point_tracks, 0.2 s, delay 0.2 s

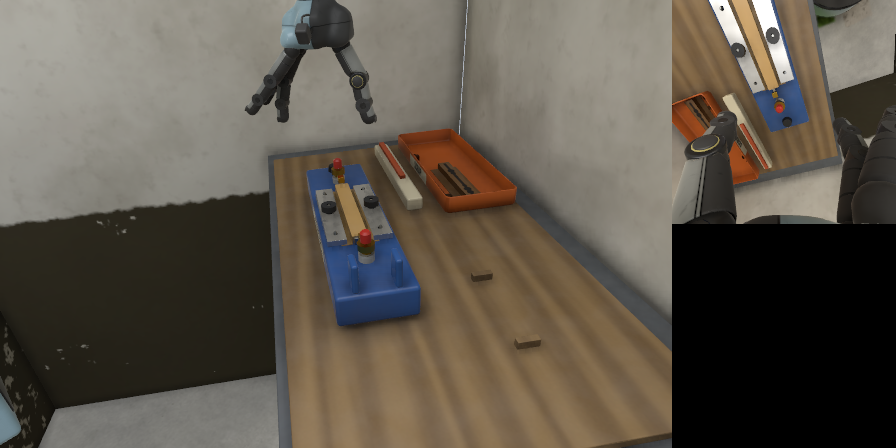R -20 -202 816, 8 86 51, -97 -6 25, 133, tips 0 -77 182, 30 123 159, 0 79 183, -30 122 159. Camera 455, -7 -86 -50
0: (317.1, 34.3, 0.755)
1: (367.0, 107.3, 0.797)
2: (282.5, 107.5, 0.835)
3: (0.000, -0.077, 0.182)
4: (0.030, 0.123, 0.159)
5: (0.000, 0.079, 0.183)
6: (-0.030, 0.122, 0.159)

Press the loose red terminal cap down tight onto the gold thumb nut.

0: (283.9, 9.4, 0.683)
1: (346.4, 91.2, 0.723)
2: (243.8, 92.1, 0.765)
3: (0.000, -0.093, 0.176)
4: (0.030, 0.125, 0.157)
5: (0.000, 0.090, 0.177)
6: (-0.030, 0.125, 0.157)
